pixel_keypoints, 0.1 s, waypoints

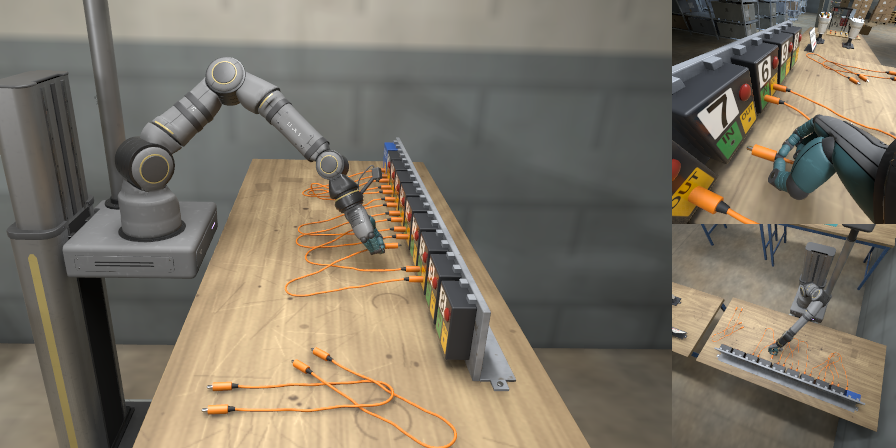R 103 57 1186, 56 67 49, -4 61 -79, 0, tips 14 29 91, 16 44 92, 6 37 56. Base. Camera 1422, 3 -92 -40

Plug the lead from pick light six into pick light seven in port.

R519484504548534506549545501t500504499i500497499m500500500 B500500500
